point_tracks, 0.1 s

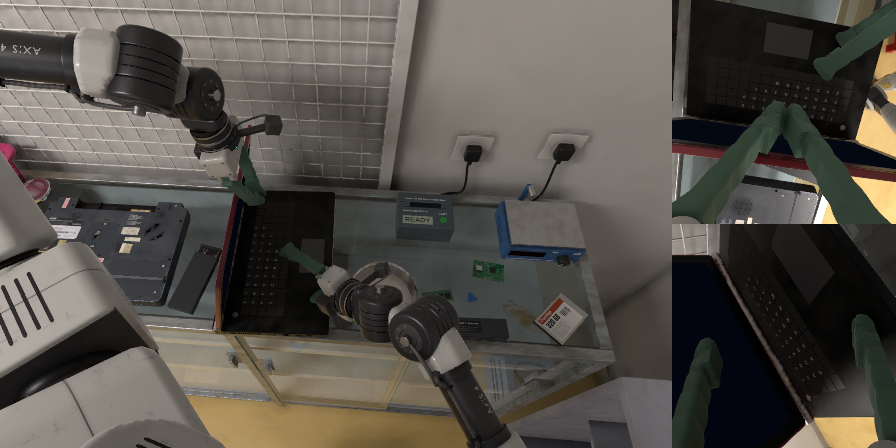R -69 106 899, -58 -16 80, 43 77 47, 122. L -153 -52 804, 22 53 82, -3 84 -54, 0. Camera 1850, -1 -53 -85
0: (335.1, 289.6, 0.803)
1: (286.0, 248.1, 0.865)
2: (317.4, 296.6, 0.932)
10: (227.3, 153.2, 0.705)
11: (253.6, 199.6, 0.798)
12: (255.0, 191.0, 0.809)

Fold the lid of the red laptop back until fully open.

0: (335.7, 292.7, 0.814)
1: (286.9, 251.1, 0.875)
2: (317.9, 299.2, 0.943)
10: (215.0, 157.1, 0.715)
11: (243.9, 202.0, 0.808)
12: (245.5, 193.4, 0.819)
